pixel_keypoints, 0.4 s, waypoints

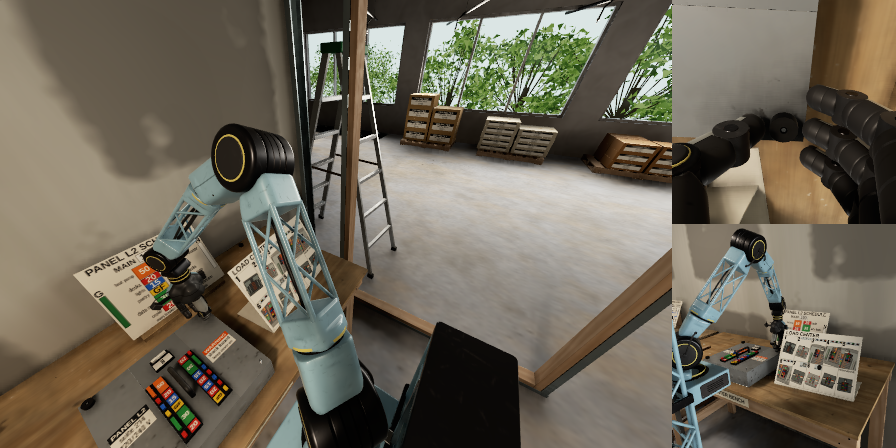R -495 317 815, 0 83 56, -84 -30 45, 32, tips 0 -29 175, 30 27 179, 0 26 178, -30 27 178. Base. Camera 835, 0 -83 -56

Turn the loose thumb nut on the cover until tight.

R352596500367632503361624497t500505500i500492499m500493500r500492500 B500500501
